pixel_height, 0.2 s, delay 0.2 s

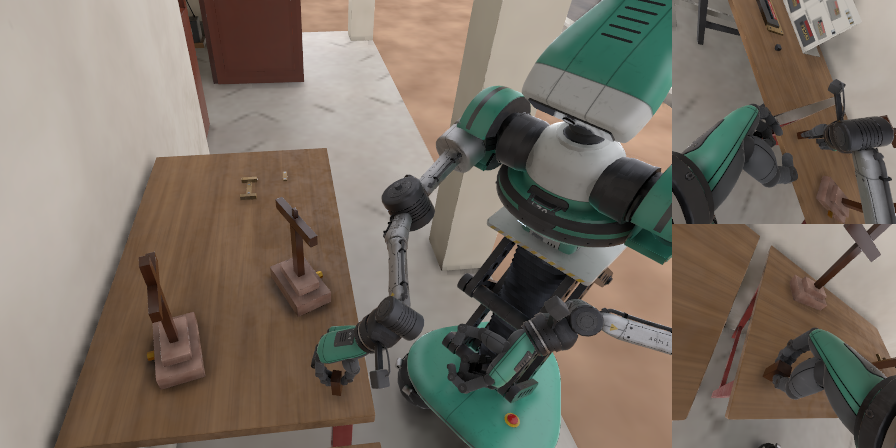R 3 798 468, 0 100 0, -98 0 20, 13, tips 15 31 124, 23 59 126, 7 60 125, -10 41 58, -21 41 53. L 199 684 450, -84 30 45, 28 -47 84, 18, tips 17 -23 107, 17 -70 108, 6 -44 74, -10 -40 66, -21 -39 60. Base. Camera 855, 0 65 76, 100 0 0

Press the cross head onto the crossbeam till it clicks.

R324345125497491504487t501513496i499493498m499494497r499502498l500501498 L447352171500500500499t500500500i500500500m500500500r500500500l500500499 B500500500
